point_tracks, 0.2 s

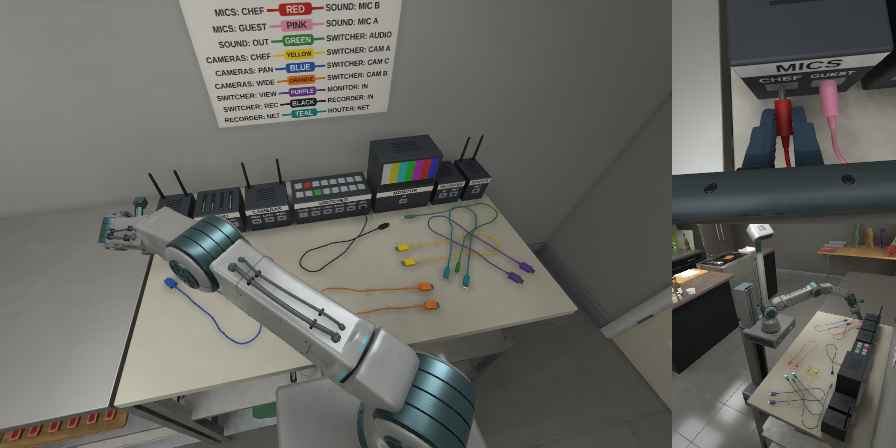R -508 49 881, -10 14 99, 98 -14 12, 13. Base. Camera 737, 0 -67 -74
0: (144.0, 235.7, 0.763)
1: (160.0, 240.2, 0.879)
2: (171.5, 238.5, 0.883)
base: (0.000, 0.000, 0.000)

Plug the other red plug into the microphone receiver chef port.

0: (144.9, 232.9, 0.770)
1: (162.9, 237.4, 0.887)
2: (169.8, 236.4, 0.889)
